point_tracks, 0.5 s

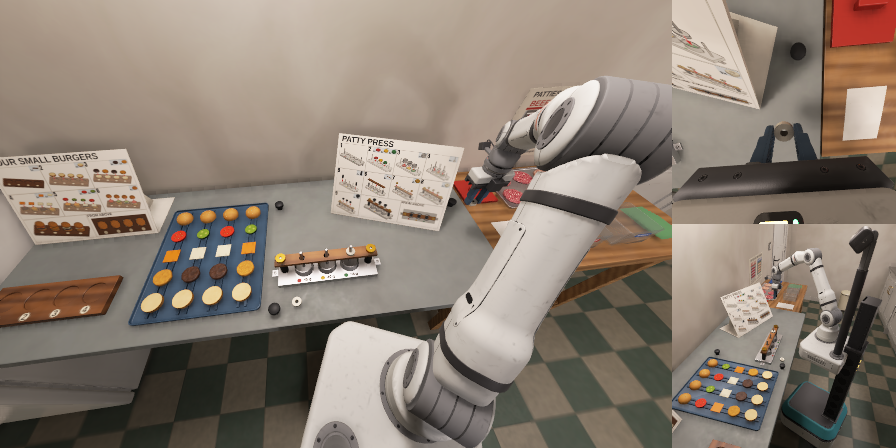R 451 -79 735, 1 61 79, 99 -11 8, 27. Base. Head 15 52. Camera 684, 0 -62 -78
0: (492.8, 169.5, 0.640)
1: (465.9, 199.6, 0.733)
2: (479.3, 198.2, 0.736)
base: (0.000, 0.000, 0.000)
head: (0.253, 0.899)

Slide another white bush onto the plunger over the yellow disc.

0: (458.3, 179.2, 0.578)
1: (435.4, 210.6, 0.671)
2: (446.7, 209.4, 0.673)
